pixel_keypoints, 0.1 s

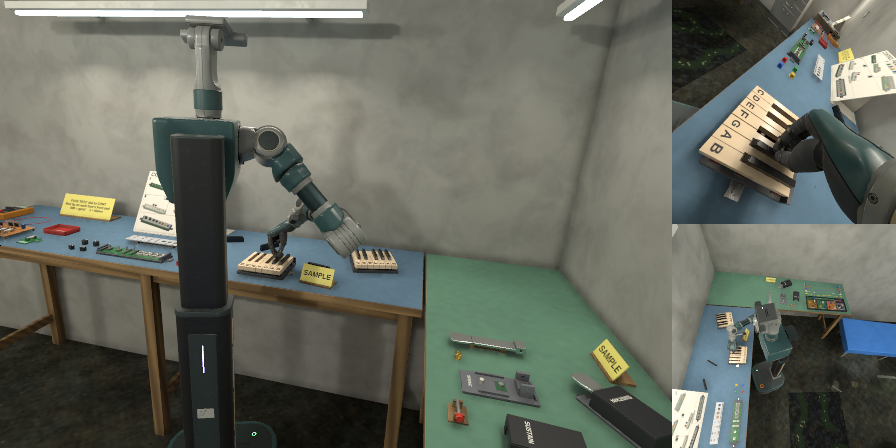R -221 113 1461, -6 96 28, -97 -12 19, 0, tips 15 42 125, 24 50 125, 5 48 124, -10 42 57, -22 42 52. Base. Camera 590, 5 -96 -28

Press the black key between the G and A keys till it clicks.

R442498501444543500439542500t501514495i499496498m500496499r500500500l500500500 B500500500
